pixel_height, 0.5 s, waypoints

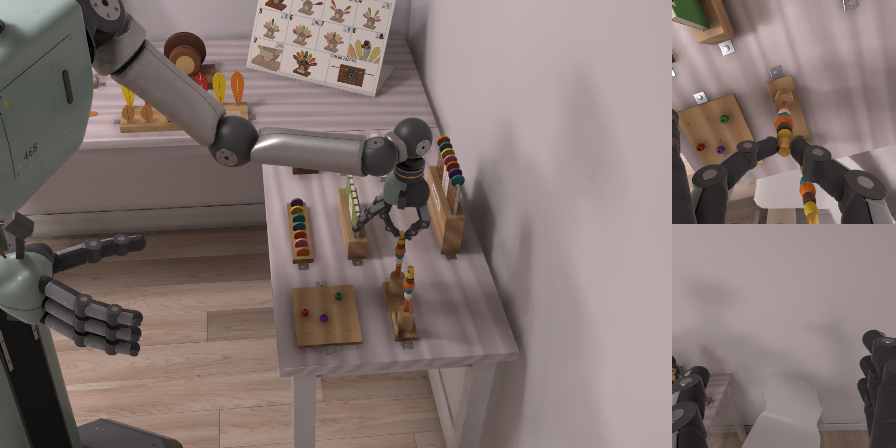R -216 683 693, 98 18 13, 14 -2 -99, 126, tips 0 -75 145, 23 74 147, 0 74 147, -23 74 147. L 167 1145 1338, -1 100 0, 96 1 -28, 8, tips 0 14 145, 23 -90 139, 0 -11 146, -23 -92 137. Base. Camera 1334, 2 64 76, 100 -3 0

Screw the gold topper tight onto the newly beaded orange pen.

R128285651500500500500 L401230189499621500492t500491497i500508504m500515494r500510506 B500500500
